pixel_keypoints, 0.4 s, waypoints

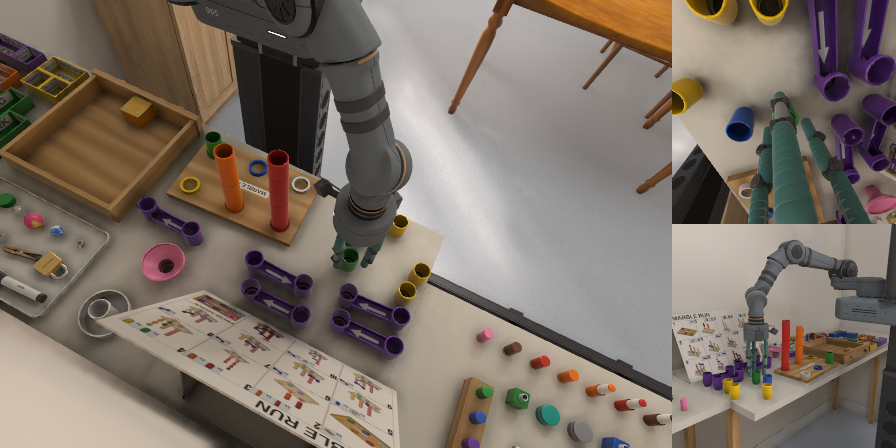R 30 64 816, -10 49 87, 7 87 -48, 49. Base. Camera 791, 11 -48 -87

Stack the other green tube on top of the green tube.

R520509517511533509513567521 B500500500
